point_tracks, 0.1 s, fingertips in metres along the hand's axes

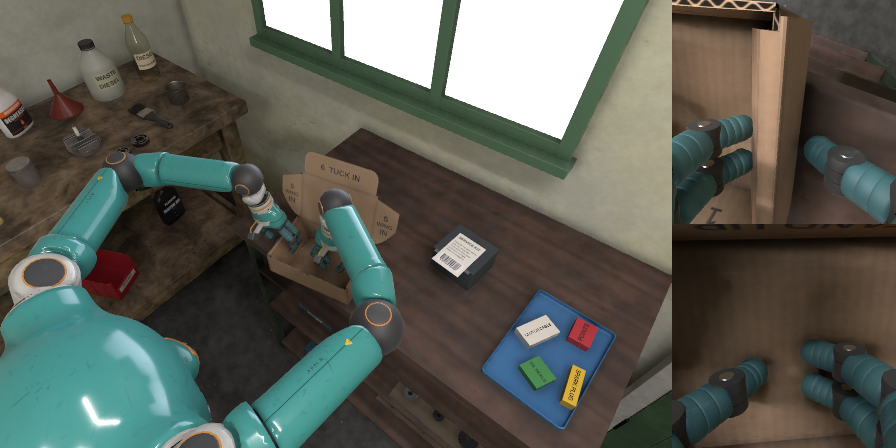R -9 106 1096, -3 62 78, -89 -37 26, 20, tips 0 -19 145, 12 18 147, -12 18 146. L -136 52 1127, 27 65 71, -86 -16 48, 29, tips 0 21 144, 12 -26 146, -12 -26 146. Base. Camera 1735, -4 -66 -75
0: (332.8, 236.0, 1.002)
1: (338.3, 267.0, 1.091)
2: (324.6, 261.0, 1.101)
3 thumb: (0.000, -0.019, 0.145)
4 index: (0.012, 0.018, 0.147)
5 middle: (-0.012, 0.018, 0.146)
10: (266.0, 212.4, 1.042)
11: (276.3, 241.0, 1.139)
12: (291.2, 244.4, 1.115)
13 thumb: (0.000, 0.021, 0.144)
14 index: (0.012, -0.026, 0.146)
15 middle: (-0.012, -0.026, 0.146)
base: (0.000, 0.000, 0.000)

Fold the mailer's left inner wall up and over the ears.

0: (333.3, 238.0, 1.008)
1: (339.1, 269.1, 1.096)
2: (323.9, 262.3, 1.107)
3 thumb: (0.000, -0.024, 0.147)
4 index: (0.012, 0.017, 0.146)
10: (262.0, 210.8, 1.048)
11: (277.0, 240.8, 1.138)
12: (288.2, 242.7, 1.117)
13 thumb: (0.000, 0.018, 0.143)
14 index: (0.012, -0.019, 0.145)
15 middle: (-0.012, -0.018, 0.145)
